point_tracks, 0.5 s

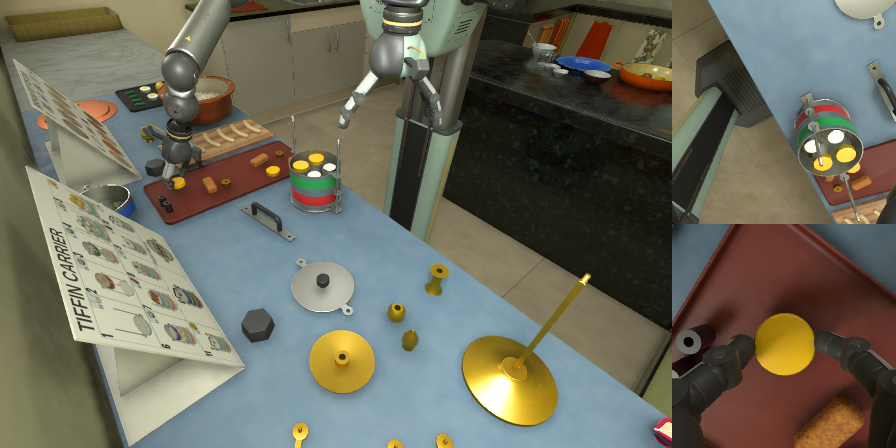R -444 -124 955, -36 66 66, 19 -64 74, 38, tips 0 -28 145, 23 93 137, 0 27 147, -23 94 136. L 98 -190 629, -2 74 67, -98 11 -14, 126, tips 0 86 139, 23 -84 140, 0 -84 140, -23 -84 140. Base. Camera 1456, 2 -75 -67
0: (177.8, 143.4, 0.876)
1: (169.8, 184.2, 0.934)
2: (181.0, 172.8, 0.977)
3: (0.000, -0.028, 0.145)
4: (0.023, 0.093, 0.137)
5: (0.000, 0.027, 0.147)
6: (-0.023, 0.094, 0.136)
10: (397.5, 48.4, 0.548)
11: (349.3, 121.8, 0.618)
12: (426.0, 116.9, 0.639)
13: (0.000, 0.086, 0.139)
14: (0.023, -0.084, 0.140)
15: (0.000, -0.084, 0.140)
16: (-0.023, -0.084, 0.140)
base: (0.000, 0.000, 0.000)

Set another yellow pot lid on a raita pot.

0: (184.0, 105.4, 0.818)
1: (177.4, 152.4, 0.874)
2: (181.6, 144.0, 0.906)
3: (0.000, -0.025, 0.144)
4: (0.023, 0.090, 0.139)
5: (0.000, 0.021, 0.145)
6: (-0.023, 0.091, 0.138)
10: (397.8, 48.0, 0.548)
11: (349.6, 121.4, 0.618)
12: (426.2, 116.6, 0.639)
13: (0.000, 0.086, 0.138)
14: (0.023, -0.085, 0.140)
